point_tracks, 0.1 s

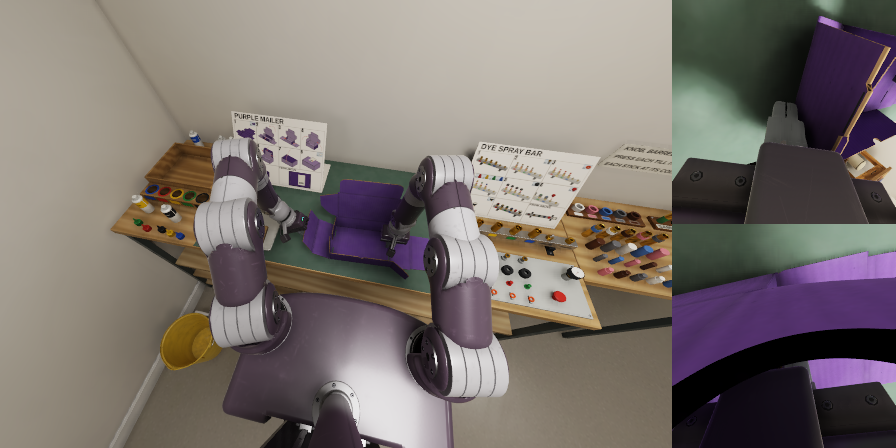R 215 81 911, 2 44 90, 99 14 -9, 7. L -102 47 896, 52 51 68, 84 -19 -51, 0. Base. Camera 1683, 0 -53 -85
0: (395.2, 230.9, 0.804)
1: (385.4, 242.7, 0.912)
2: (392.0, 243.7, 0.910)
10: (289.1, 218.9, 0.814)
11: (311.2, 234.4, 0.891)
12: (307.2, 235.3, 0.901)
base: (0.000, 0.000, 0.000)

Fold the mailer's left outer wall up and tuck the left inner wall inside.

0: (394.7, 232.1, 0.810)
1: (385.0, 243.8, 0.918)
2: (391.4, 244.7, 0.916)
10: (291.4, 216.1, 0.799)
11: (318.2, 231.3, 0.864)
12: (306.1, 234.0, 0.895)
